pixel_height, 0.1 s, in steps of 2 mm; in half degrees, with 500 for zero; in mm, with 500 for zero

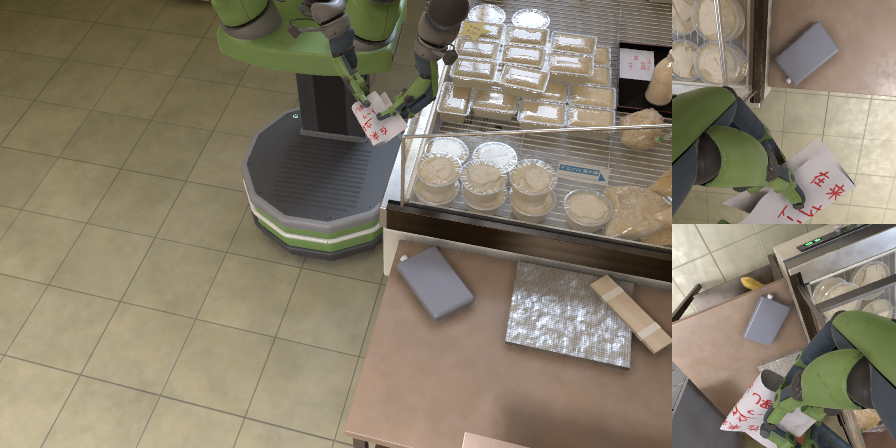R 2 1013 1115, 42 34 -84, 9 91 41, 0, tips 17 36 146, 16 50 145, 6 34 71. L 41 1026 1084, -79 53 -30, -50 -85 -19, 0, tips 16 -33 147, 16 -49 142, 7 -34 75. Camera 2183, -5 79 62, 100 6 0

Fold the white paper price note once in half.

Rt499516498i502483492m501501496 L385114579t499487499i501511496m500500494
